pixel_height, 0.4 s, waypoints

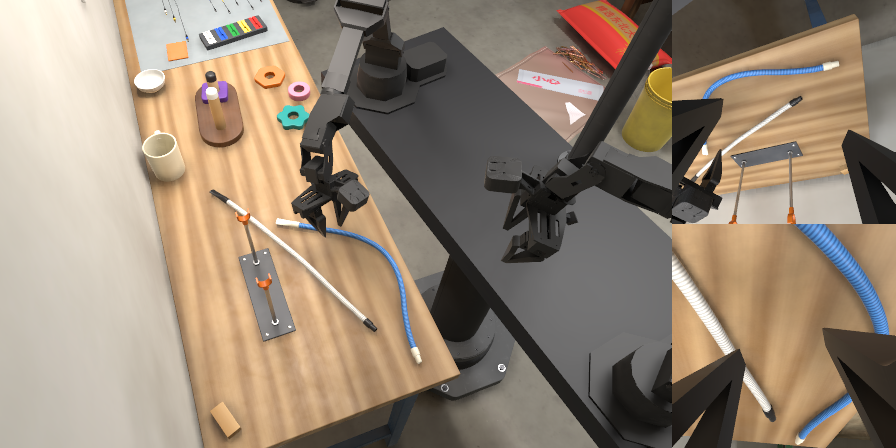R -18 913 603, 14 94 -31, 73 12 67, 44. L 268 706 438, -34 94 0, -24 -8 -97, 66. Camera 995, -1 83 56, 100 1 0

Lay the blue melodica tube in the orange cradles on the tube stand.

R379225079511504490499 L506240290500500500500
